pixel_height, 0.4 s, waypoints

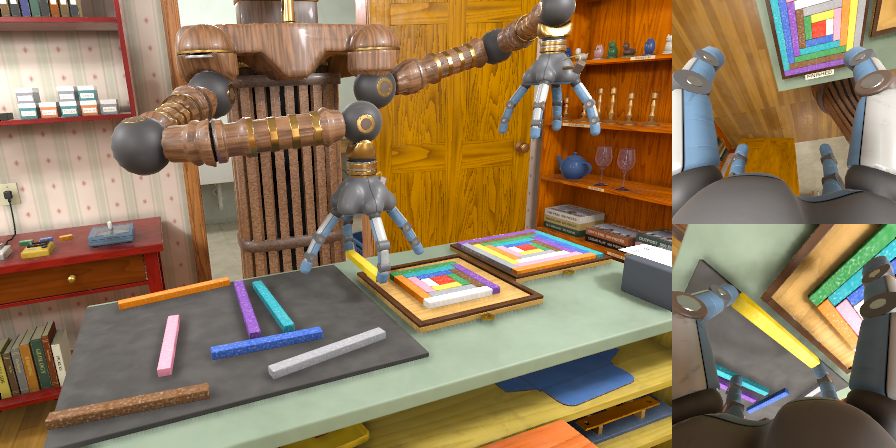R 44 348 938, -1 100 1, 34 1 -94, 161, tips 0 -92 179, 128 0 171, 0 89 179, -127 0 171. L 533 121 1233, 0 100 0, -59 0 -81, 195, tips 0 110 179, 110 0 179, 0 -110 179, -110 0 179. Camera 418, -1 27 96, 100 4 0

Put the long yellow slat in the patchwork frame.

R394270060499498500485t500504501i500500500m500494501r499500500 L546127297500500500500
